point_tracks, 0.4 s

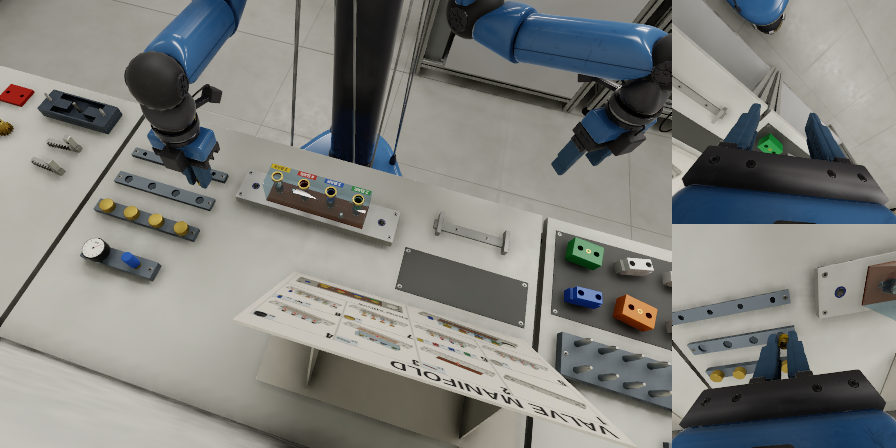R -254 -87 719, -5 48 88, 95 29 -10, 14. L 442 -115 705, -3 44 90, 95 -25 16, 64. Base. Camera 1534, 3 -44 -90
0: (179.2, 132.3, 0.613)
1: (190.1, 173.8, 0.720)
2: (207.0, 178.8, 0.717)
10: (623.0, 114.5, 0.598)
11: (596.3, 154.8, 0.712)
12: (557.1, 165.1, 0.699)
base: (0.000, 0.000, 0.000)

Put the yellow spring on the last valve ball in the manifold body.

0: (233.9, 115.2, 0.587)
1: (239.2, 165.2, 0.690)
2: (249.8, 168.2, 0.687)
10: (623.1, 114.5, 0.598)
11: (596.3, 154.8, 0.712)
12: (557.2, 165.2, 0.699)
